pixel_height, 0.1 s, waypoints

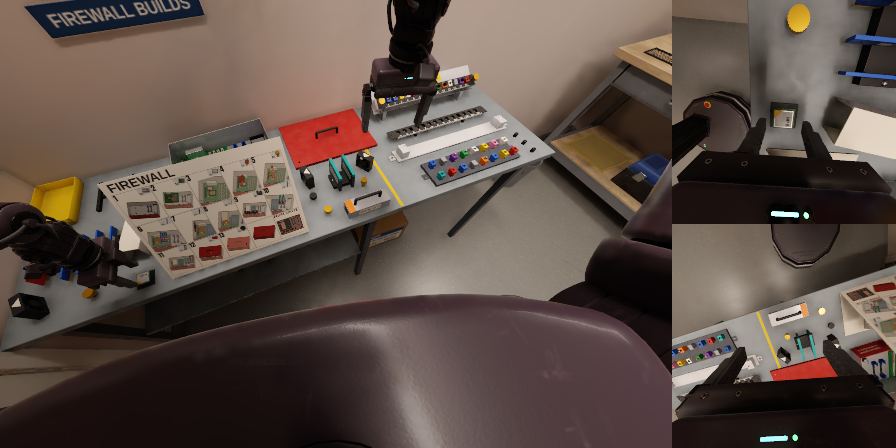R 123 333 441, 0 100 0, -99 0 -17, 110. L -558 619 188, 1 100 0, -37 0 93, 51. Base. Camera 672, 0 87 49, 100 0 0

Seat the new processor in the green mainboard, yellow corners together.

R391122340500500500500 L139276024500499501500 B500500500
